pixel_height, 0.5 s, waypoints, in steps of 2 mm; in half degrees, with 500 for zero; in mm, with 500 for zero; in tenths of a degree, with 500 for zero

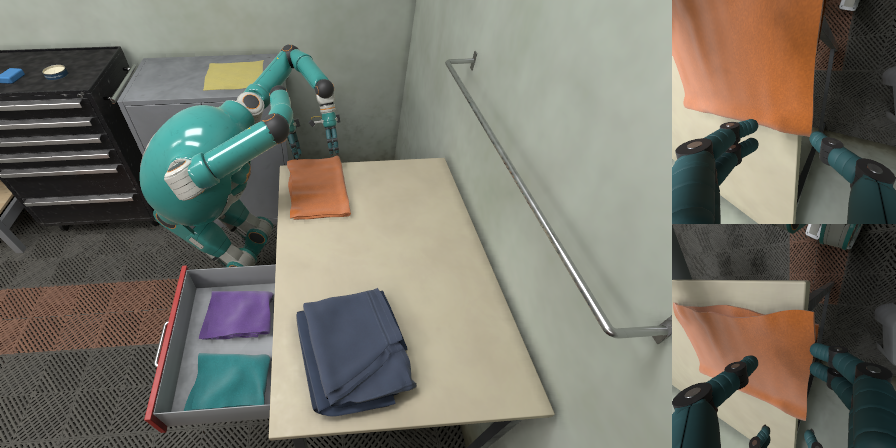R -163 946 1249, 25 88 -41, -10 44 89, 56, tips 0 -37 145, 12 36 146, -12 36 146. L -11 937 1268, 15 88 -44, -1 45 89, 56, tips 0 37 145, 12 -36 146, -12 -36 147. Base. Camera 1802, 0 74 67, 100 0 0

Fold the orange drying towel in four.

R295152426500503500501t500500500i500500500m500500500 L332149431498495503501t500500500i500500500m500499500 B500500500
